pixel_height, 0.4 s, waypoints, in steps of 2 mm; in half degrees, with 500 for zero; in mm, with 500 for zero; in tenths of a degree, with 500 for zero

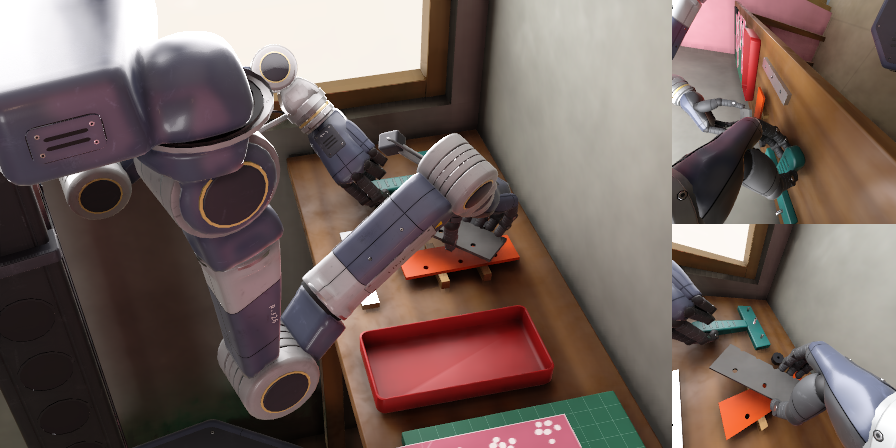R 144 772 865, -13 98 14, 60 -3 80, 43, tips 13 20 124, 21 78 126, 3 78 127, -13 82 122, -30 70 110. L 31 816 1020, 58 76 28, -31 -11 94, 26, tips 16 -25 124, 24 -67 125, 7 -66 126, -10 -43 56, -22 -42 51. Base. Camera 1638, -2 66 75, 100 3 0

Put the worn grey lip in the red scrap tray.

R464285432498446501485t501516497i500493499m500492498r500500500l500500500 L373186411500500500486t503466486i497519493m499516493r500501500l501501500 B500500500
